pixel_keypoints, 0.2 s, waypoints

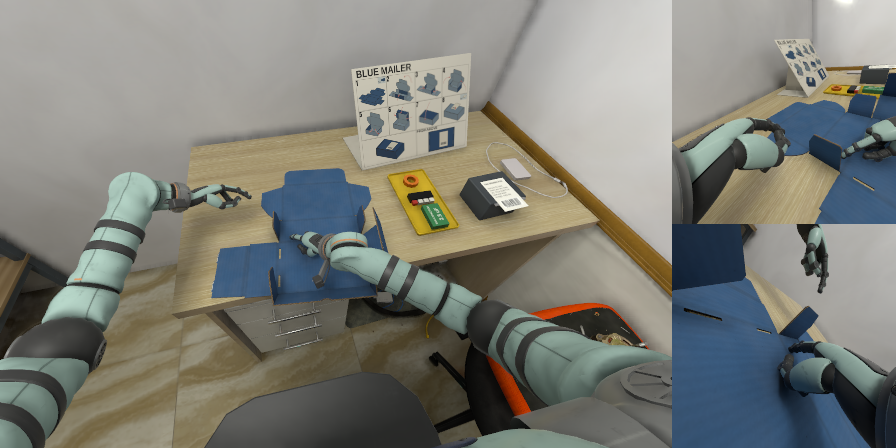R -71 80 729, -15 47 87, -65 -71 28, 0, tips 27 66 80, 24 105 95, 4 34 53. L -249 -28 670, 56 62 55, -31 78 -55, 0, tips 27 -66 79, 24 -92 102, 5 -33 54. Base. Head -12 47. Camera 620, 2 -60 -80

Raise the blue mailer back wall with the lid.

R475514512475548509471541509t500500500i500483508m500500500 L356435512398487503401478504t500500500i500500500m500500500 B500500500
